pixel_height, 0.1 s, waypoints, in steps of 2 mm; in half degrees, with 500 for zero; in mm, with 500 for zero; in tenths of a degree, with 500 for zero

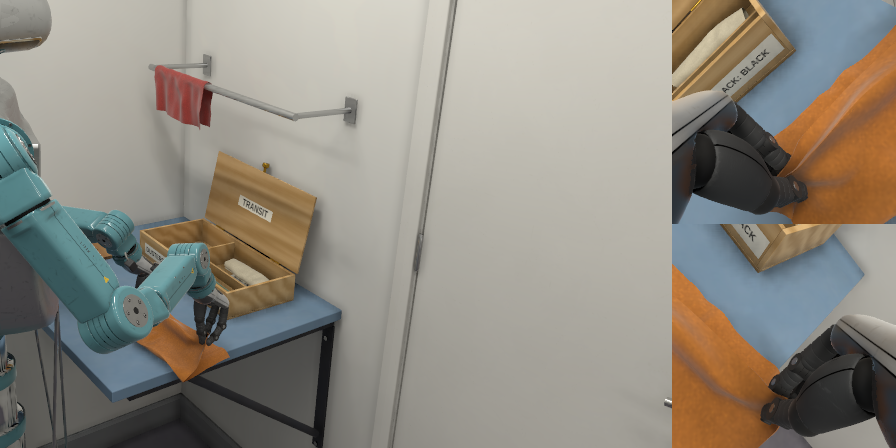R -214 816 1369, -12 98 -15, 60 19 78, 0, tips 15 41 125, 22 50 125, 3 47 125. L -373 823 1486, -12 98 -13, -68 -18 -71, 0, tips 14 -39 125, 20 -50 125, 5 -48 126. Base. Camera 1675, 3 36 93, 100 -9 0

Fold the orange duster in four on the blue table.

R208338424494500504500t502519493i497487495m501495498 L148310422494500505501t502481493i500512495m500506497 B500500500
